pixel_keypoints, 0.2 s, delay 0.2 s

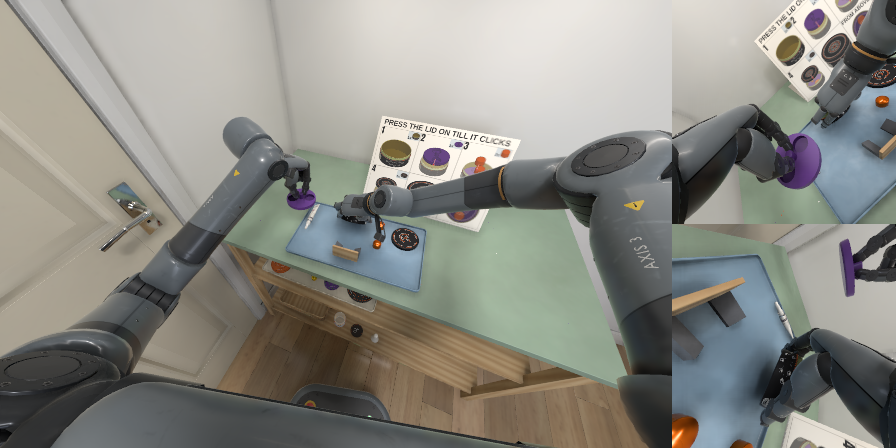R 63 -25 751, 17 21 96, -94 -26 22, 86, tips 17 -3 125, 28 100 125, 6 99 124, -13 41 59. L -102 -91 629, -1 66 75, -51 64 -57, 0, tips 17 -34 124, 24 -57 125, 6 -45 63, -14 -43 57. Base. Camera 1401, 0 -66 -75

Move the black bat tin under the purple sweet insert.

R512482501529500503504490499t500503501i501500500m500497500r500501499 L457393500462452504464448497t504488496i499512495m500500500r500500500 B500500500
